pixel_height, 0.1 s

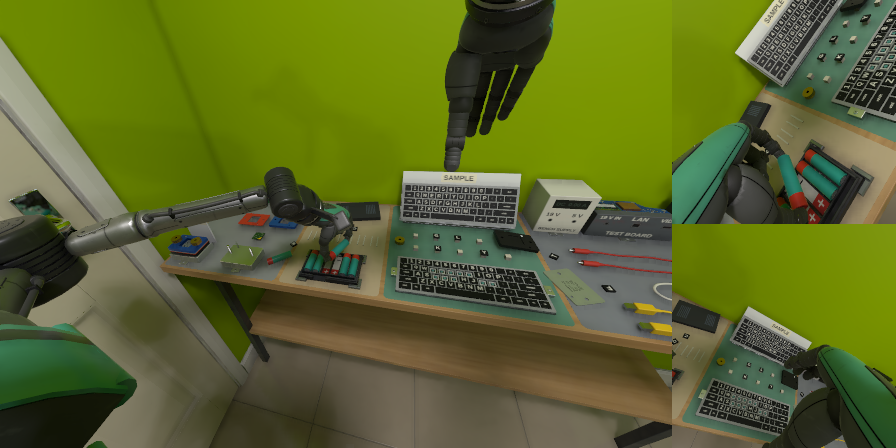R 140 112 297, 0 100 0, 45 0 89, 96, tips 15 -12 123, 21 106 124, 4 106 125, -13 107 122, -28 104 102. L -30 379 413, -4 100 3, -62 0 -78, 40, tips 15 -9 124, 15 -84 125, 6 -45 63, -10 -42 56, -22 -42 51. Base. Camera 449, -5 60 80, 100 9 0

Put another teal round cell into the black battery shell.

R457140338t500500500i500500500 L335247066499482499485t501484499i501514499m500500500r500500500l501501501 B500500500
